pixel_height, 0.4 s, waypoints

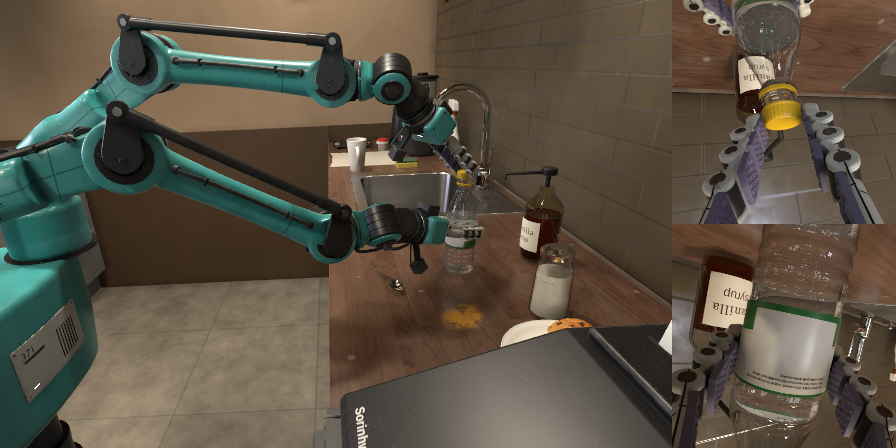R 261 350 839, 75 29 59, -62 0 79, 62. L 251 213 833, 62 71 34, -49 0 87, 30. Camera 447, -2 36 93, 100 4 0

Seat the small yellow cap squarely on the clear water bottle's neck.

R461227097500500500490 L462169228500482500471
